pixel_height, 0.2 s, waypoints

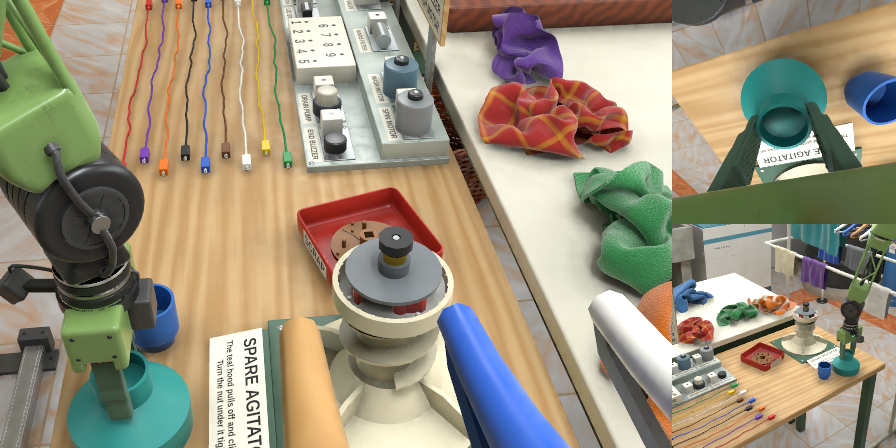R -204 599 475, 0 100 0, -12 0 99, 55. Camera 665, 1 64 77, 100 -1 0

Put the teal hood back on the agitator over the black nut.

R157317155500500500490
